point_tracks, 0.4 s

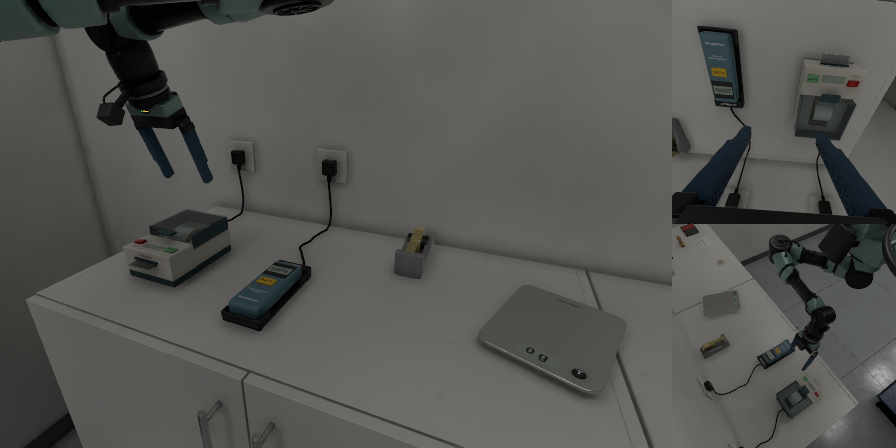R -270 -92 672, 14 75 65, -92 -15 36, 80. Camera 412, 0 -92 -39
0: (155.4, 108.9, 0.594)
1: (207.4, 174.8, 0.654)
2: (164.4, 169.2, 0.690)

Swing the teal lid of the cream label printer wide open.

0: (109.4, 145.6, 0.611)
1: (166.2, 201.0, 0.683)
2: (131.9, 194.9, 0.714)
